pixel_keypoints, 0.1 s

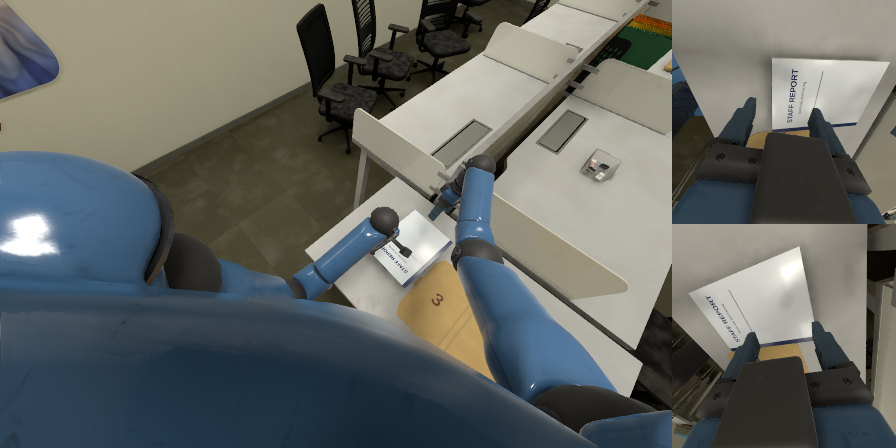R 394 -44 849, -16 56 81, 83 -36 42, 76. L 162 72 792, 16 36 92, 83 -55 7, 76. Base. Camera 899, 0 -47 -88

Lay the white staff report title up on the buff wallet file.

R623450508597490503611475508 L559524488566525491545550489 B500500500
